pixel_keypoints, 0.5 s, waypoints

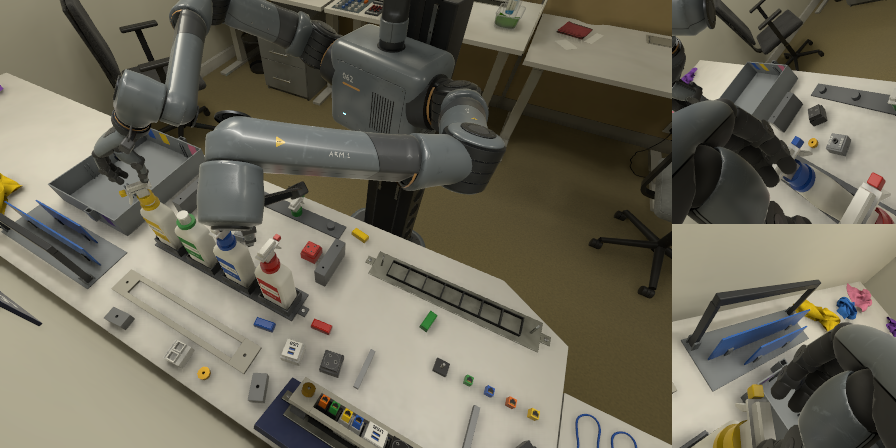R -458 -106 740, 0 60 80, -100 -6 4, 34, tips 17 21 124, 26 72 125, 6 72 124, -13 40 67. L -169 10 596, -2 60 80, 56 67 -49, 36, tips 17 -21 124, 26 -73 125, 6 -73 124, -13 -40 66. Base. Camera 794, 0 -61 -79

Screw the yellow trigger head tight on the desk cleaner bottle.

R266365500308418521284442477t500500500i500500500m500500500r500500500 L390437500414525498399490502t500501500i500500500m500500500r500500500 B500500500
